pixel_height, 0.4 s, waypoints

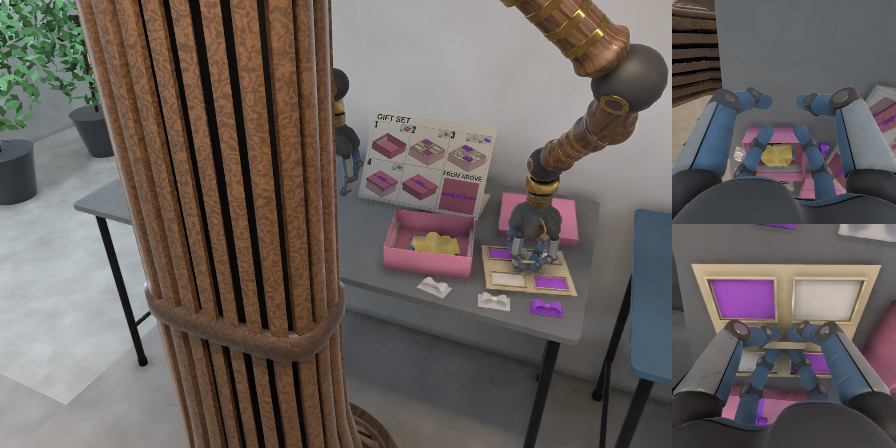R 478 832 1159, 0 100 0, -59 0 81, 19, tips 0 -20 177, 19 0 177, -1 19 177, -19 0 178. L -18 684 1343, 0 100 0, -51 0 86, 54, tips 0 37 179, 37 0 179, 0 -37 179, -36 0 179. Base. Camera 858, -1 52 86, 100 3 0

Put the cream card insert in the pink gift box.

R526261028500500500485t500506497i490501495m501490495r511499494 L335184174500500500501t500500500i501500500m500499501r500500500 B500500500
